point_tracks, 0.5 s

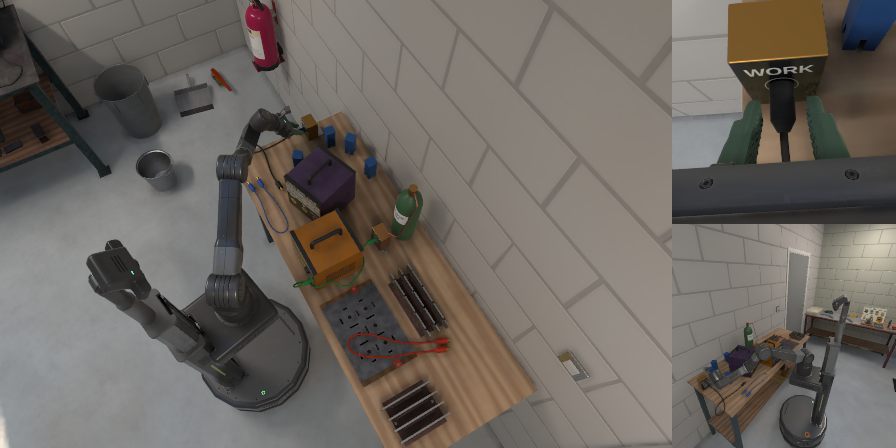R -171 -429 2135, 62 2 78, 48 78 -40, 35. Base. Camera 1793, -2 -44 -90
0: (278.4, 123.6, 2.040)
1: (294.5, 124.3, 2.146)
2: (300.0, 132.8, 2.123)
base: (0.000, 0.000, 0.000)

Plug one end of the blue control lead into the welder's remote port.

0: (266.2, 129.0, 1.948)
1: (278.6, 127.7, 2.061)
2: (287.1, 134.8, 2.044)
